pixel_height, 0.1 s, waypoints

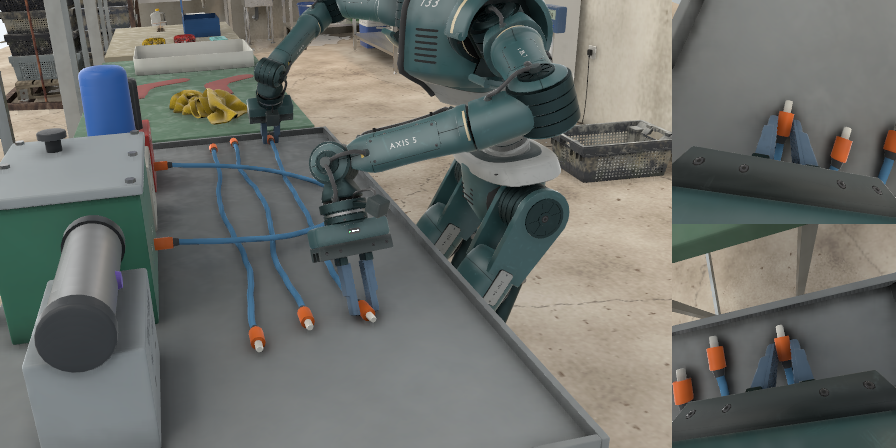R -191 502 1827, -10 90 43, 97 -1 23, 19. L 20 502 911, 16 90 -41, -93 0 -37, 19. Base. Camera 518, -1 38 92, 100 4 0

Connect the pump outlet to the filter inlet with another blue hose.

R269137017500500500483 L362304016500501499481 B500500500
